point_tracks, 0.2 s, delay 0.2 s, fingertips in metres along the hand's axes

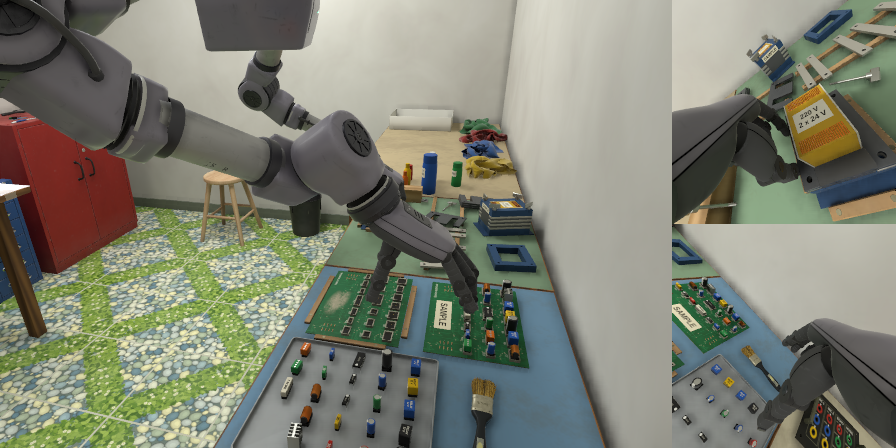R 107 91 579, 2 92 39, 100 -1 -1, 96, tips 15 -12 123, 26 105 124, 5 106 125, -16 106 122, -40 102 103. L 168 -54 1366, 3 92 40, -99 -3 13, 26, tips 15 -18 124, 23 -75 126, 5 -43 74, -11 -40 66, -27 -38 59. Base. Camera 1316, -2 -92 -40
0: (422.1, 207.4, 0.532)
1: (372.4, 293.0, 0.580)
2: (460.9, 292.1, 0.579)
3 thumb: (0.015, -0.012, 0.123)
4 index: (0.026, 0.105, 0.124)
5 middle: (0.005, 0.106, 0.125)
6 ring: (-0.016, 0.106, 0.122)
7 little: (-0.040, 0.102, 0.103)
10: (390.2, 168.0, 1.318)
11: (381.7, 205.3, 1.369)
12: (396.8, 205.7, 1.363)
13 thumb: (0.015, -0.018, 0.124)
14 index: (0.023, -0.075, 0.126)
15 middle: (0.005, -0.043, 0.074)
16 ring: (-0.011, -0.040, 0.066)
17 little: (-0.027, -0.038, 0.059)
base: (0.000, 0.000, 0.000)

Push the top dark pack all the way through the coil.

0: (422.2, 207.3, 0.532)
1: (372.5, 293.0, 0.580)
2: (461.0, 292.0, 0.579)
10: (390.6, 163.9, 1.321)
11: (382.1, 201.2, 1.372)
12: (397.2, 201.6, 1.366)
13 thumb: (0.015, -0.017, 0.124)
16 ring: (-0.012, -0.040, 0.065)
